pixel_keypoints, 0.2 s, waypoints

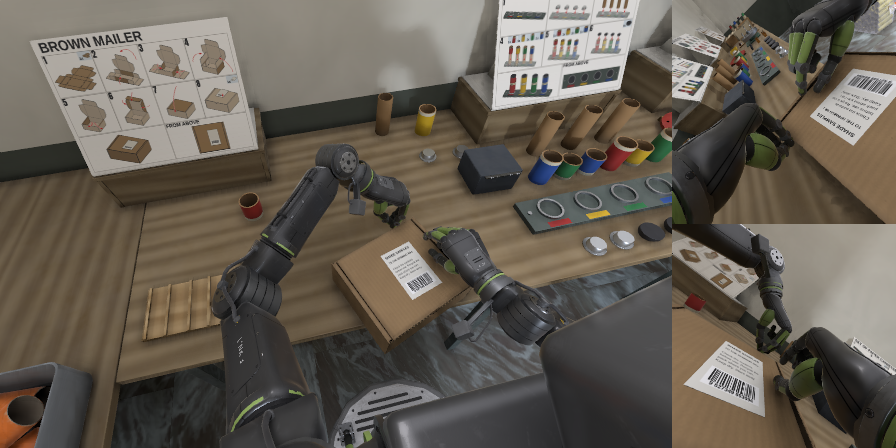R 202 45 677, -30 -10 95, -34 -92 -20, 9, tips 13 30 123, 15 65 126, 6 43 74, -10 40 66, -21 39 60. L 129 -5 740, 12 62 78, -98 18 0, 0, tips 13 -46 120, 22 -48 124, 2 -48 125, -10 -42 60, -21 -40 55. Base. Camera 686, -3 -59 -81

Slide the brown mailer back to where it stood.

R630547513594545513589518510t499484503i500500500m500500500r500500500l500500500 L564475441557529450566525450t498500500i502495502m500501500r500500499l501500500 B499500500
